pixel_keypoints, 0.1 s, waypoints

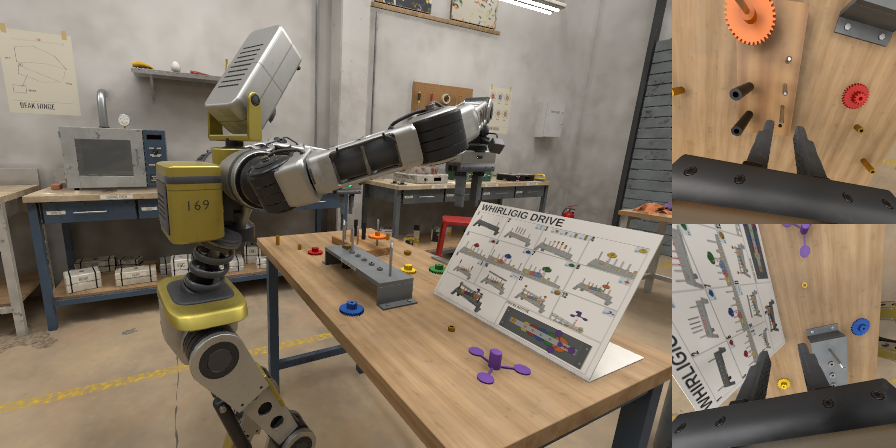R 317 -55 830, -2 98 22, -90 7 -43, 36. L 43 -53 1420, -2 98 21, -91 7 -42, 26. Base. Camera 407, 2 -98 -22

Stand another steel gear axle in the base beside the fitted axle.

R634390500637464500620466500 L510436504504480504514479504 B500500500
